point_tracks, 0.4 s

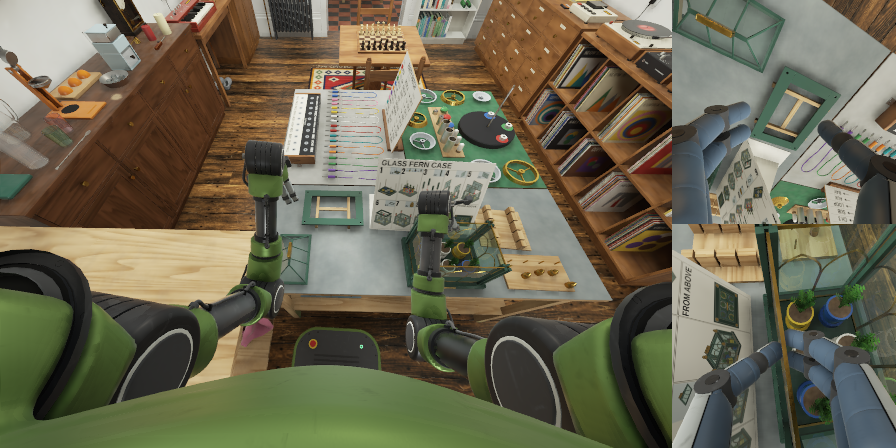R 408 2 785, 60 51 62, -9 81 -58, 0, tips 0 -9 145, 12 7 146, -12 7 147. L -153 -112 726, 12 41 91, -35 -84 42, 62, tips 0 40 145, 12 -39 147, -12 -39 146. Base. Camera 846, 0 -51 -86
0: (440.6, 204.3, 0.711)
1: (450.7, 221.2, 0.791)
2: (451.9, 225.9, 0.780)
3: (0.000, -0.009, 0.145)
4: (0.012, 0.007, 0.146)
5: (-0.012, 0.007, 0.147)
10: (274.2, 164.6, 0.618)
11: (284.5, 178.9, 0.744)
12: (291.2, 198.3, 0.709)
13: (0.000, 0.040, 0.145)
14: (0.012, -0.039, 0.147)
15: (-0.012, -0.039, 0.146)
base: (0.000, 0.000, 0.000)

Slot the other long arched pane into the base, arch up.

0: (441.4, 203.4, 0.708)
1: (451.2, 219.6, 0.790)
2: (452.8, 226.1, 0.773)
3: (0.000, -0.013, 0.145)
4: (0.012, 0.012, 0.146)
5: (-0.012, 0.012, 0.147)
10: (300.7, 167.2, 0.695)
11: (306.2, 180.7, 0.821)
12: (309.7, 199.4, 0.782)
13: (0.000, 0.041, 0.145)
14: (0.012, -0.040, 0.147)
15: (-0.012, -0.040, 0.146)
